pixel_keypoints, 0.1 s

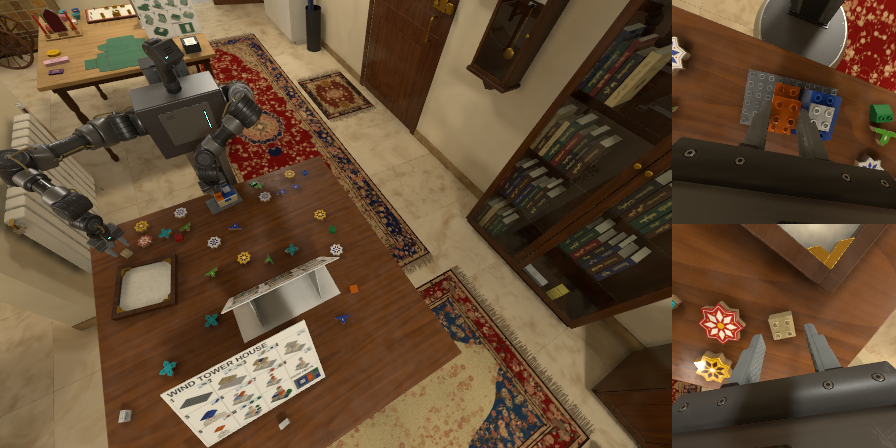R -924 107 1199, -4 55 83, -44 74 -51, 49. L -576 -156 1346, -24 28 93, 81 -46 35, 30. Base. Camera 1156, 5 -55 -83

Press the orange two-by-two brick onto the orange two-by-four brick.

R267514500 L376436502382449498378451506 B500500500
